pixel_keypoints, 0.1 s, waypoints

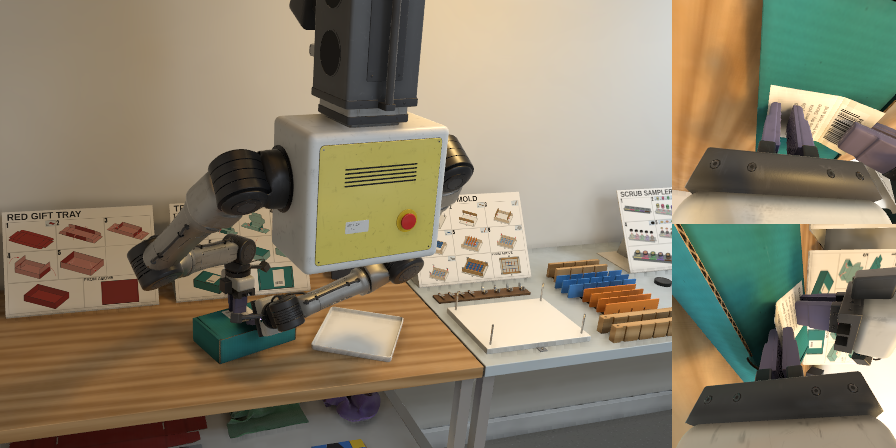R -219 251 1889, -57 18 80, -24 -97 4, 3. L -271 229 1952, -5 94 34, 62 30 -73, 12. Base. Camera 985, 5 -94 -34

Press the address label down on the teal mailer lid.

R444632495422646495419626496 L402566500404627502399622499 B501500500
